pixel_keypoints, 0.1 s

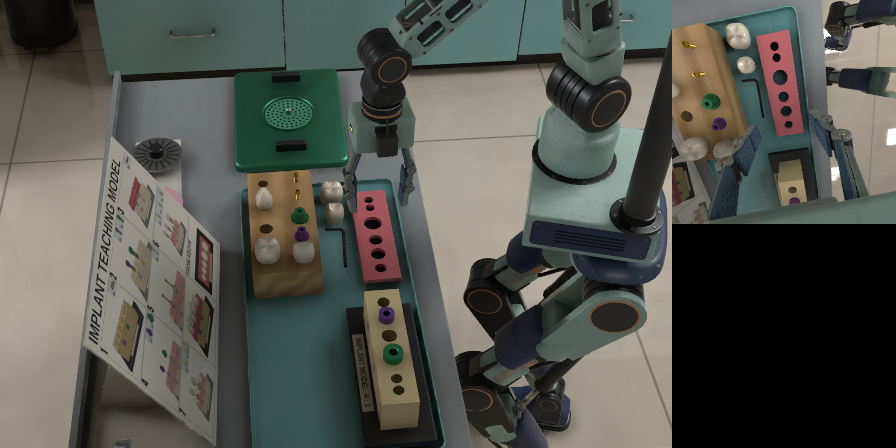R 70 -46 1697, 0 71 70, 98 -13 14, 74. Camera 1318, 0 -71 -71

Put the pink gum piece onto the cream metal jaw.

R541387527512469529566462526
